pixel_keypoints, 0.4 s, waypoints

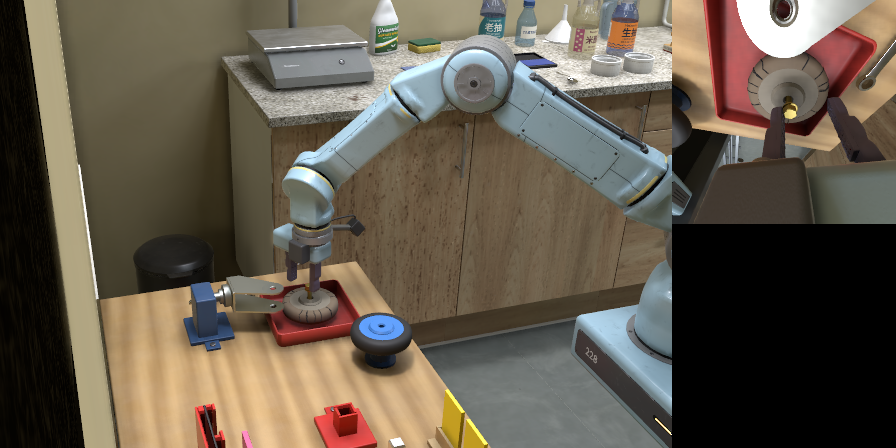R -42 103 1423, -2 90 45, -75 -31 59, 44. Base. Camera 795, 2 -89 -45

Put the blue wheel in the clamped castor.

R482486488493588491465567490
